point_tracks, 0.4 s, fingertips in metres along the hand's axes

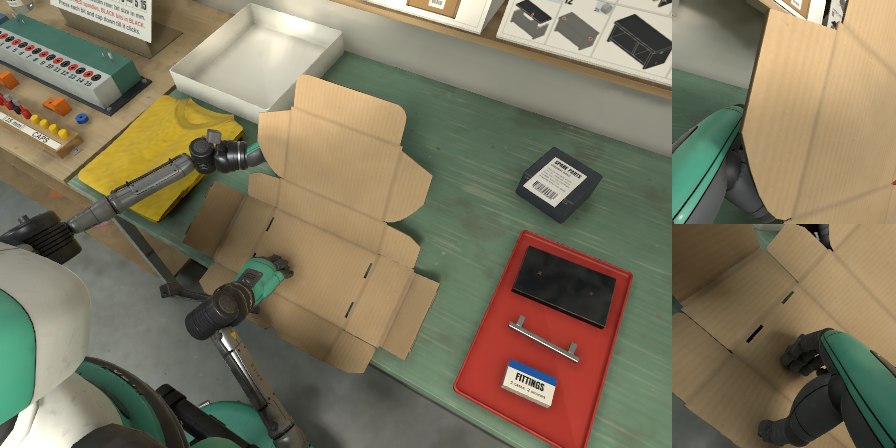R -144 130 904, 12 43 89, 35 -86 37, 65, tips 15 5 124, 21 87 125, 4 84 124, -12 89 122, -28 91 109. L -52 -118 941, 83 56 -2, -54 80 -26, 0, tips 20 -45 80, 18 -48 125, 6 -44 74, -10 -40 66, -23 -38 59. Base. Camera 838, -6 -56 -83
0: (245.3, 267.3, 0.797)
1: (254.1, 308.0, 0.888)
2: (271.4, 269.0, 0.920)
3 thumb: (0.015, 0.005, 0.124)
4 index: (0.021, 0.087, 0.125)
5 middle: (0.004, 0.084, 0.124)
6 ring: (-0.012, 0.089, 0.122)
7 little: (-0.028, 0.091, 0.109)
10: (262.4, 134.3, 0.943)
11: (307.5, 170.0, 0.938)
12: (312.8, 162.6, 0.944)
13 thumb: (0.020, -0.045, 0.080)
14 index: (0.018, -0.048, 0.125)
15 middle: (0.006, -0.044, 0.074)
16 ring: (-0.010, -0.040, 0.066)
17 little: (-0.023, -0.038, 0.059)
base: (0.000, 0.000, 0.000)

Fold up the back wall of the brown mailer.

0: (256.3, 258.9, 0.823)
1: (254.5, 313.2, 0.889)
2: (277.1, 270.3, 0.947)
3 thumb: (0.015, -0.002, 0.124)
4 index: (0.021, 0.097, 0.125)
5 middle: (0.005, 0.102, 0.125)
6 ring: (-0.012, 0.095, 0.122)
7 little: (-0.028, 0.096, 0.107)
10: (261.1, 128.5, 0.918)
11: (302.8, 171.5, 0.927)
12: (309.2, 164.2, 0.928)
13 thumb: (0.021, -0.044, 0.081)
14 index: (0.017, -0.048, 0.124)
15 middle: (0.006, -0.044, 0.075)
17 little: (-0.022, -0.038, 0.059)
